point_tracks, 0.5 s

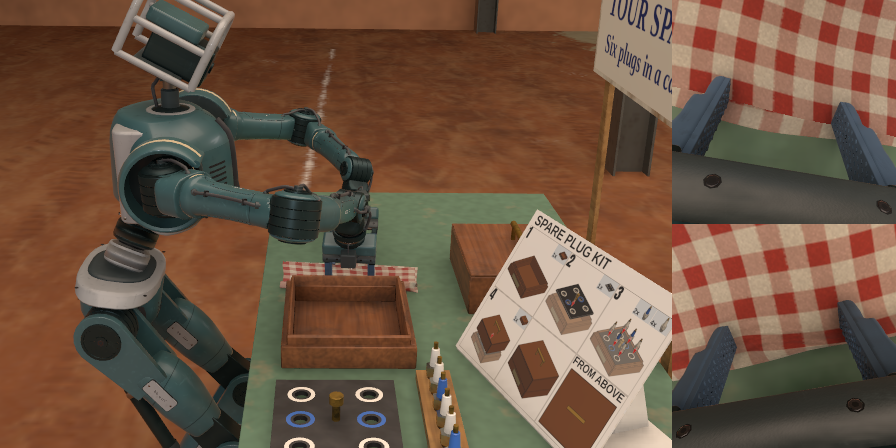R 30 124 1953, 2 77 64, 100 4 -7, 76. L 37 82 2059, -5 99 -15, -100 -4 6, 76. Base. Camera 841, 1 -93 -36
0: (348.5, 238.1, 1.877)
1: (326.8, 279.3, 1.957)
2: (371.2, 281.3, 1.950)
10: (353.6, 207.0, 2.076)
11: (330.2, 258.0, 2.062)
12: (372.3, 259.7, 2.056)
base: (0.000, 0.000, 0.000)

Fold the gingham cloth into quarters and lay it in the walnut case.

0: (348.2, 240.7, 1.879)
1: (330.8, 282.3, 1.958)
2: (366.9, 283.6, 1.952)
10: (353.2, 209.5, 2.079)
11: (333.8, 260.6, 2.064)
12: (368.1, 262.0, 2.059)
